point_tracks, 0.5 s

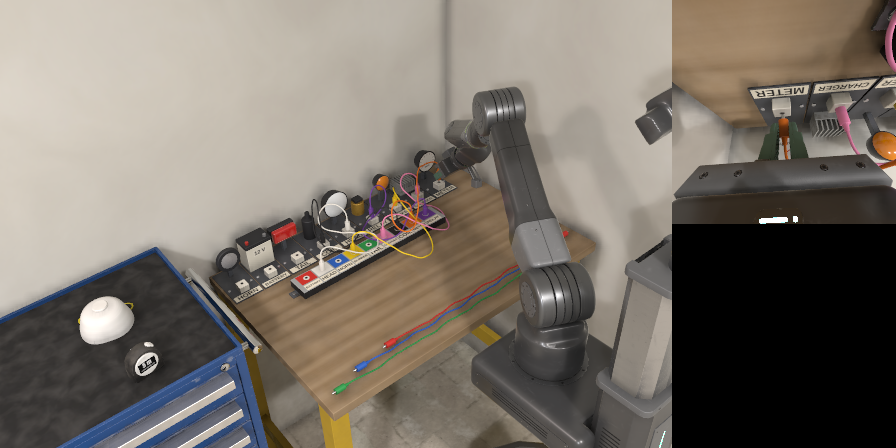R 324 -154 2089, -33 29 90, -81 41 -42, 13. Base. Camera 1205, -9 -80 -59
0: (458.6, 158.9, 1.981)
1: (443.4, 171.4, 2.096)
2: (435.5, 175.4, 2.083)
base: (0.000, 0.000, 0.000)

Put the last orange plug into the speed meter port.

0: (458.9, 165.2, 1.993)
1: (442.3, 178.0, 2.106)
2: (437.5, 180.5, 2.097)
